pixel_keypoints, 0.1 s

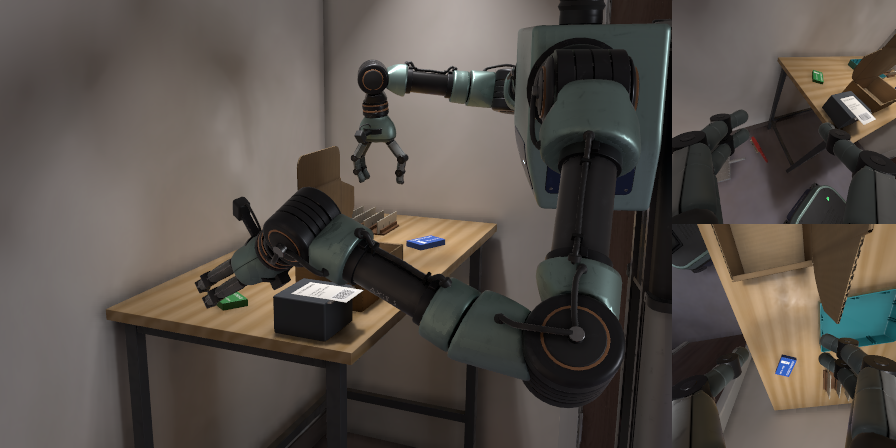R 107 -112 1791, 10 93 36, -84 -11 53, 78, tips 0 -48 145, 12 47 146, -12 47 146. L -136 79 1071, -42 32 85, 79 -33 52, 78, tips 0 48 146, 12 -47 147, -12 -47 147. Base. Camera 537, -1 -97 -24

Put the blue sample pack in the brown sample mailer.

R546369530568444525534436534t500500500i500500500m500501500 L432545500433562501372602499t500500500i500500500m500500500 B500500500
